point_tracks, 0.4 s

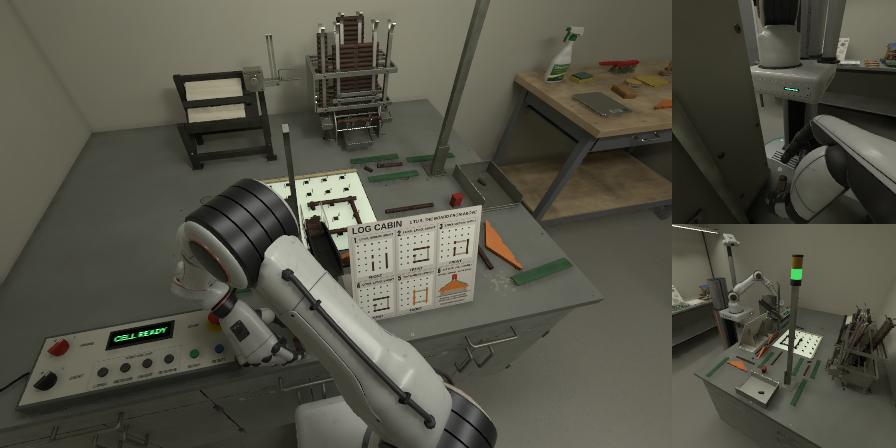R -104 296 804, 54 38 75, 41 67 -62, 33, tips 21 28 177, 22 103 178, 9 62 105, -14 57 94, -30 56 84. Base. Head -12 47. Camera 1641, 0 -68 -73
0: (260.7, 333.3, 0.713)
1: (291.0, 329.5, 0.820)
2: (297.7, 348.0, 0.787)
3: (0.021, 0.028, 0.177)
4: (0.022, 0.103, 0.178)
5: (0.009, 0.062, 0.105)
6: (-0.014, 0.057, 0.094)
7: (-0.030, 0.056, 0.084)
base: (0.000, 0.000, 0.000)
head: (-0.208, 0.821)

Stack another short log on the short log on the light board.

0: (261.1, 334.8, 0.723)
1: (291.5, 332.4, 0.828)
2: (297.0, 347.8, 0.800)
3: (0.021, 0.033, 0.176)
4: (0.022, 0.099, 0.178)
5: (0.009, 0.062, 0.104)
6: (-0.014, 0.057, 0.092)
head: (-0.205, 0.819)
